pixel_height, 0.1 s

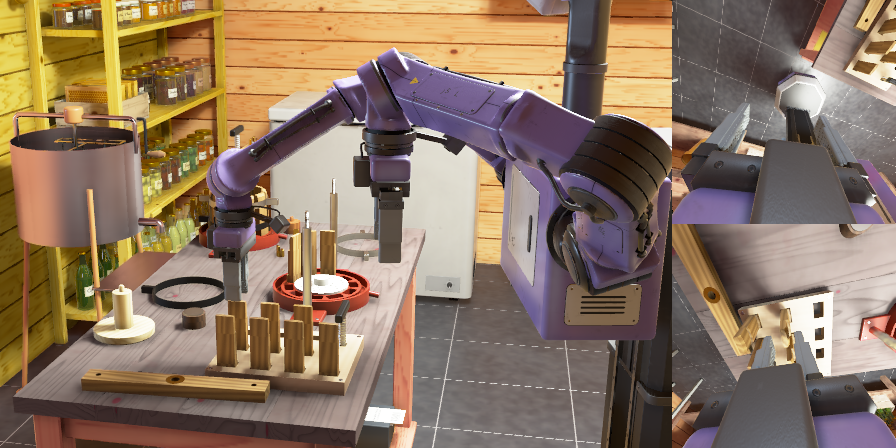R -174 574 1519, 0 100 0, 19 0 98, 30. L 69 371 1168, 0 100 0, -1 0 100, 94. Base. Camera 712, 0 28 96, 100 0 0

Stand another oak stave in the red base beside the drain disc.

R236291134 L386240341 B500500500
